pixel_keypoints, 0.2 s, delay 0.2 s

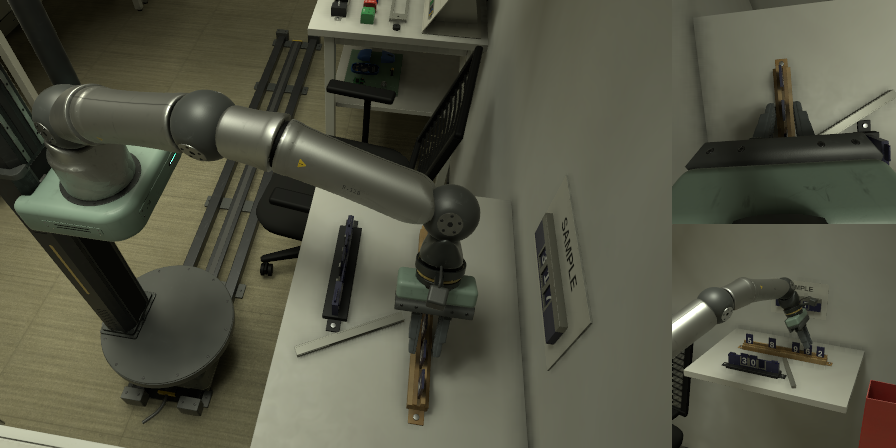R 136 186 760, -7 90 44, -99 -13 10, 26. Base. Camera 785, 0 -61 -79

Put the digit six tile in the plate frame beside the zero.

R600580500594681502581678498 B500500500
